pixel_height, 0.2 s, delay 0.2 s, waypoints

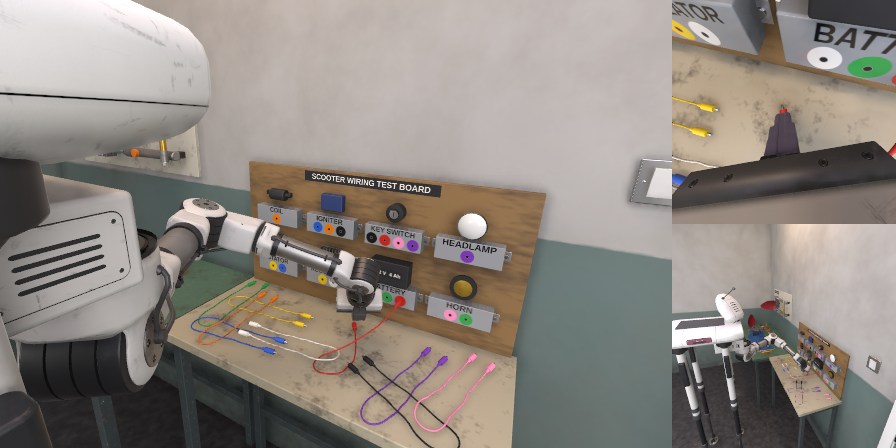R 70 514 814, 0 82 57, 100 0 0, 0. Base. Camera 563, 1 30 95, 100 -3 0

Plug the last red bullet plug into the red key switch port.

R354322023500500500526 B500500500
